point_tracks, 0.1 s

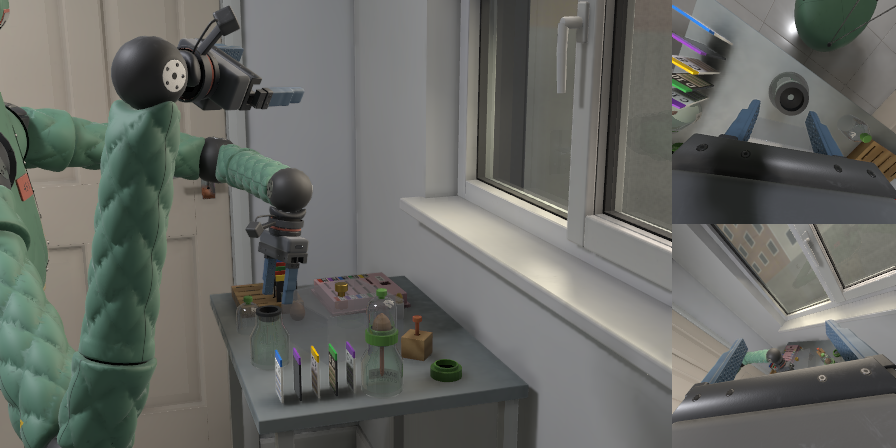R -99 -205 1196, 58 -14 80, 72 54 -43, 110. L -116 138 1741, -12 98 15, -57 -19 80, 65. Base. Camera 709, -2 -97 -25
0: (201.1, 73.1, 1.100)
1: (230.8, 51.3, 1.224)
2: (296.1, 95.9, 1.168)
10: (283.6, 233.2, 1.723)
11: (265.8, 287.0, 1.774)
12: (287.9, 297.7, 1.707)
base: (0.000, 0.000, 0.000)

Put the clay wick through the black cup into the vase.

0: (201.6, 73.3, 1.099)
1: (231.1, 51.5, 1.224)
2: (296.5, 96.1, 1.168)
10: (294.5, 229.7, 1.729)
11: (275.8, 285.1, 1.772)
12: (300.7, 293.4, 1.711)
